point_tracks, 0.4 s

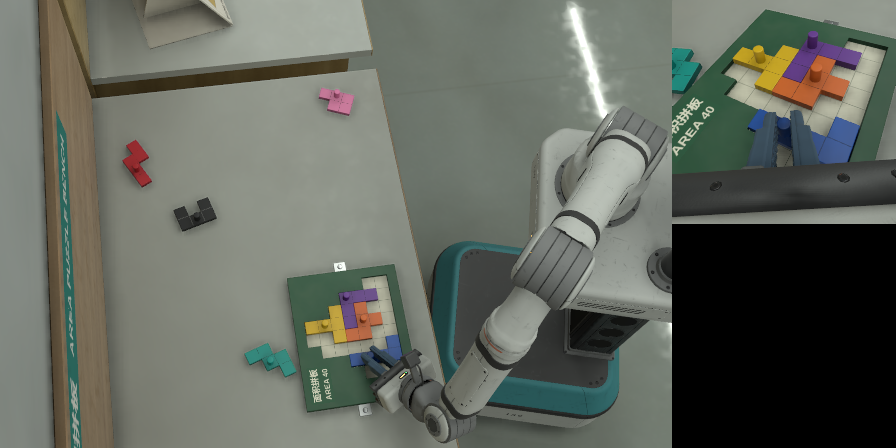R 67 247 1702, -56 -36 75, 77 -56 31, 11. Base. Camera 1676, 6 -42 -91
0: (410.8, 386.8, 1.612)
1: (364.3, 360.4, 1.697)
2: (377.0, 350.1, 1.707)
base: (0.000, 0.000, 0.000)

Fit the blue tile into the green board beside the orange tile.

0: (410.8, 387.0, 1.613)
1: (360.9, 363.4, 1.695)
2: (380.4, 347.6, 1.710)
